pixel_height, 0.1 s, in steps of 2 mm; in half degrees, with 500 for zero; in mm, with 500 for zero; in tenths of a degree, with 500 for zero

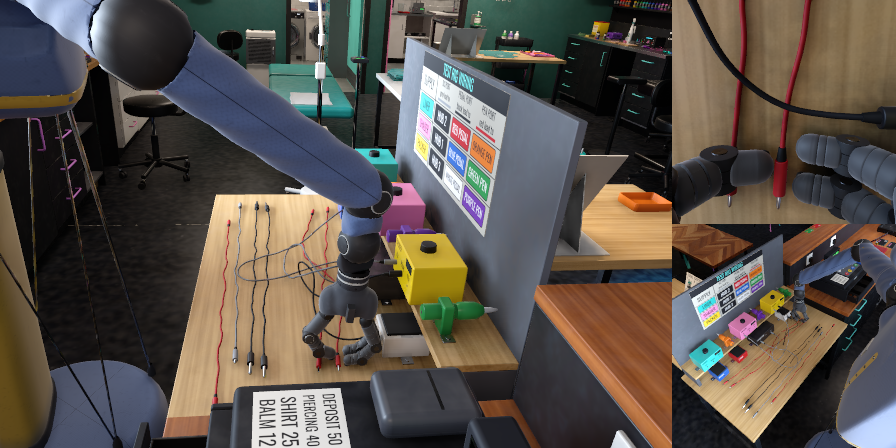R 38 698 849, -9 100 0, 99 9 5, 14, tips 0 -19 159, 15 18 160, -15 17 160. Base. Camera 1501, 2 43 90, 100 -5 0

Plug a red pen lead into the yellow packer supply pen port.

R338357401500500500491t500505500i500496500m500496500 B500500500
